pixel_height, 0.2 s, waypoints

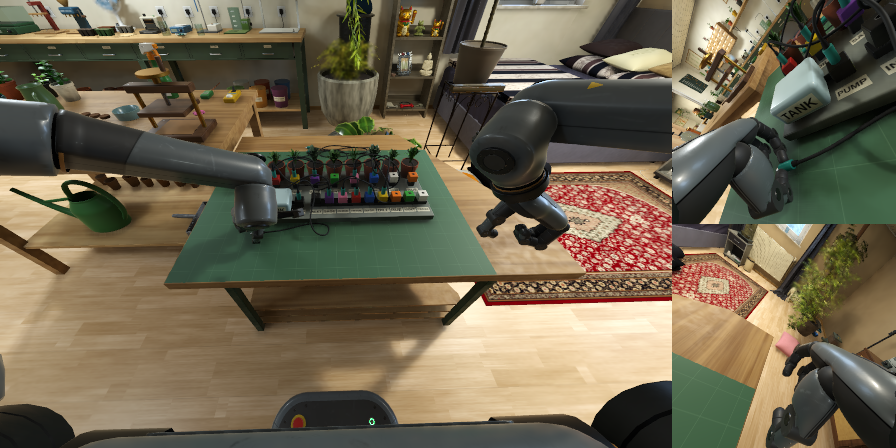R 329 336 270, 0 100 -1, 98 0 -18, 28, tips 17 16 108, 27 77 109, 6 44 75, -13 40 67. L -222 468 389, -20 98 -4, 50 7 -86, 0, tips 16 -35 106, 25 -57 108, 6 -44 70, -13 -40 62. Base. Head -1 47. Camera 473, 0 74 68, 100 0 0

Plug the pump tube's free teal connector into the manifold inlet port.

R507238137500500500501t500500500i500500500m500500500r500500500 L253239004500489500501t502498500i500504499m500500497r500500497 B500500500
